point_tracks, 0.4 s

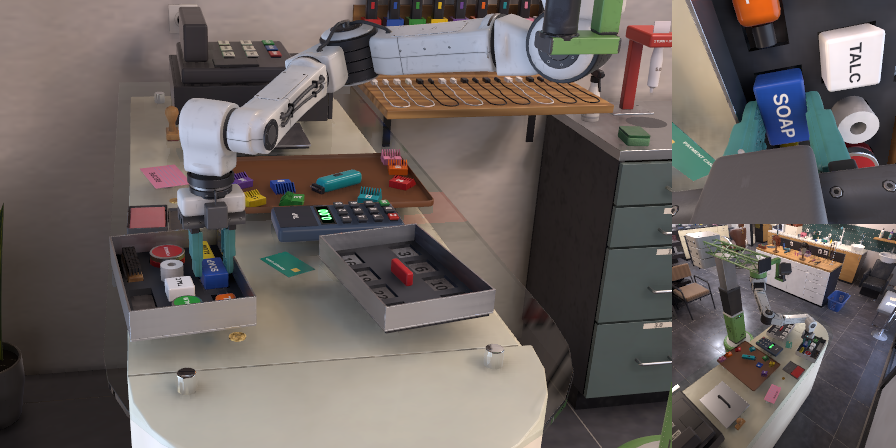R -191 63 1435, -3 92 38, -95 9 -30, 37. Base. Camera 1660, 3 -92 -38
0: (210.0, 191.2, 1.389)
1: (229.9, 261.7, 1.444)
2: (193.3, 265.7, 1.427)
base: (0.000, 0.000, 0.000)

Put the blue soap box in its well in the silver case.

0: (210.4, 197.2, 1.393)
1: (234.8, 266.9, 1.449)
2: (188.8, 271.9, 1.428)
